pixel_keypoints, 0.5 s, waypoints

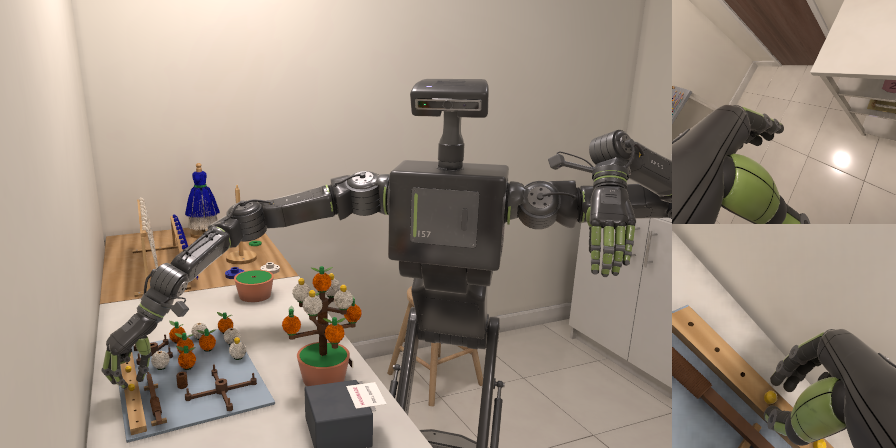R -441 332 1224, -1 97 25, -79 14 -59, 21, tips 15 29 124, 24 64 126, 6 66 125, -10 40 66, -22 39 60. L 505 66 1104, 1 96 30, 32 -28 91, 96, tips 15 12 123, 21 -106 124, 4 -106 125, -13 -107 122, -28 -104 102. Base. Camera 721, -1 -96 -29

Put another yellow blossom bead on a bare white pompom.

R292659501302733497291738505t500508500i500489500m501491500r500500500l500500500 L765460500 B500500500
